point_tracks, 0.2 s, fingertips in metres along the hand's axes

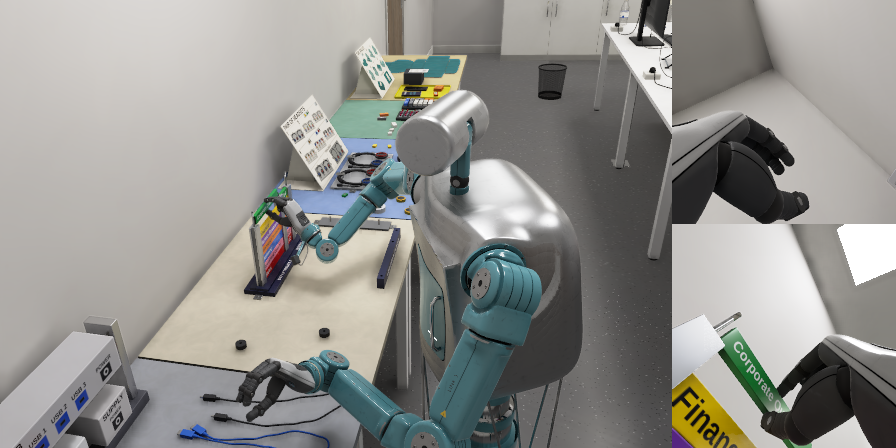R -199 -52 1775, -82 -24 52, -5 -88 -48, 12, tips 15 28 124, 15 64 126, 7 45 63. L -157 327 1081, -58 55 -59, 18 80 57, 32, tips 14 -23 125, 21 -70 125, 4 -70 125. Base. Camera 1005, -6 -88 -47
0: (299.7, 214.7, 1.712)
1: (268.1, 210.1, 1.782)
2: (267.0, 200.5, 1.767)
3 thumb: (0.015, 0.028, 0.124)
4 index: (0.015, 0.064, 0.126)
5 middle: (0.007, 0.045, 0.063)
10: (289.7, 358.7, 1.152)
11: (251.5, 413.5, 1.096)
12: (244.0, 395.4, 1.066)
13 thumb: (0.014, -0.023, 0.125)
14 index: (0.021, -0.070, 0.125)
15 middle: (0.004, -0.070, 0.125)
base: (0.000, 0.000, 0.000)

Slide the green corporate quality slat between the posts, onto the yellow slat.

0: (299.8, 216.2, 1.715)
1: (268.1, 209.9, 1.782)
2: (267.4, 203.9, 1.772)
3 thumb: (0.017, 0.048, 0.118)
4 index: (0.018, 0.044, 0.119)
10: (289.7, 358.7, 1.153)
11: (251.5, 413.5, 1.096)
12: (244.0, 395.4, 1.066)
15 middle: (0.005, -0.070, 0.125)
